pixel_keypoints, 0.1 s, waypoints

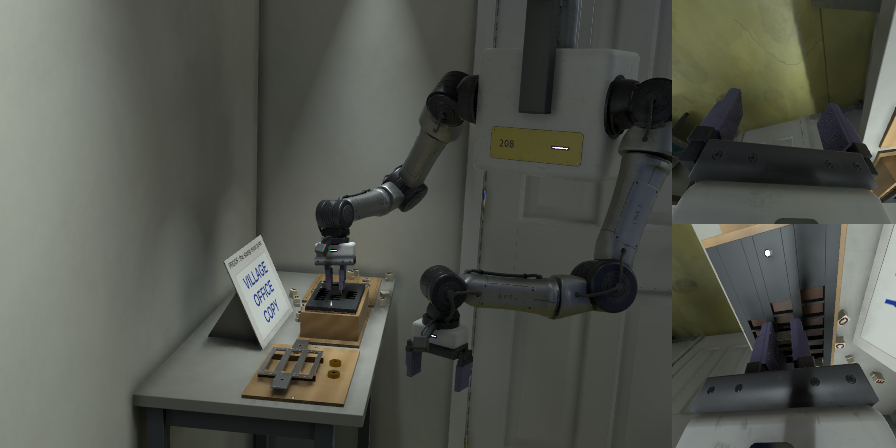R 0 149 1854, 1 100 5, -99 1 14, 19. L 193 288 1436, -3 98 19, -79 -15 60, 94. Base. Camera 612, 3 -98 -19

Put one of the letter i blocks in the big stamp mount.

R498519499503592500495592499 L603633500 B500500500
